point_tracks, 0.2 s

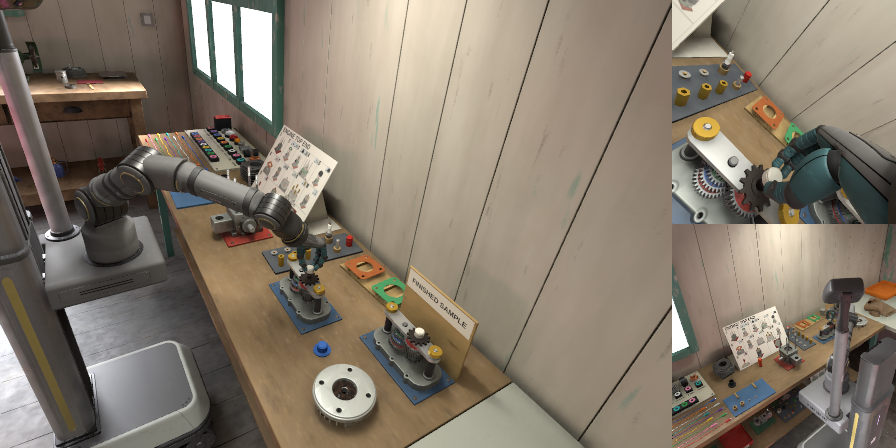R -64 106 972, -9 85 51, 86 -20 48, 14, tips 13 25 105, 20 53 105, 5 51 106. Base. Camera 726, 8 -86 -51
0: (312.1, 224.6, 0.910)
1: (303.4, 266.9, 0.964)
2: (315.3, 263.5, 0.980)
3: (0.013, 0.025, 0.105)
4: (0.020, 0.053, 0.105)
5: (0.005, 0.051, 0.106)
base: (0.000, 0.000, 0.000)

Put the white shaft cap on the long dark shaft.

0: (312.1, 226.5, 0.912)
1: (306.0, 268.1, 0.969)
2: (313.0, 266.1, 0.978)
3: (0.013, 0.035, 0.102)
4: (0.019, 0.048, 0.103)
5: (0.005, 0.044, 0.103)
